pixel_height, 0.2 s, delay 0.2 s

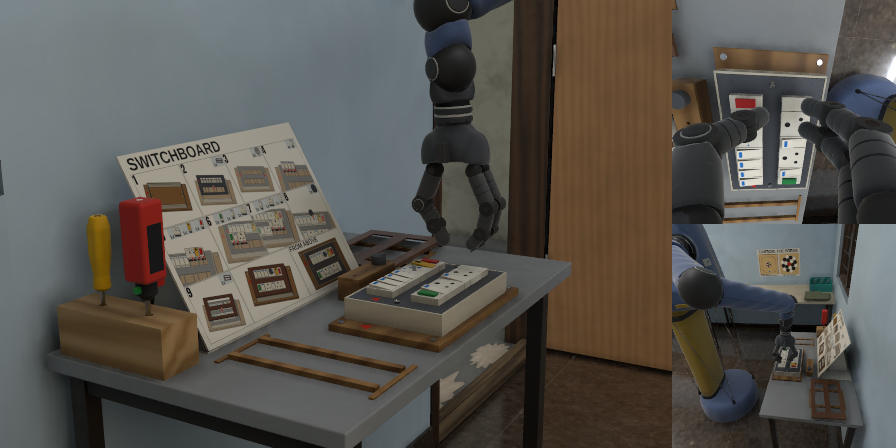R 190 359 1411, 6 100 -4, 84 -7 -53, 34, tips 0 -29 176, 15 28 178, -15 28 178. Camera 467, 0 23 97, 100 2 0

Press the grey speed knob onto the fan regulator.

R404232099503501504499t500499500i500499500m500499500
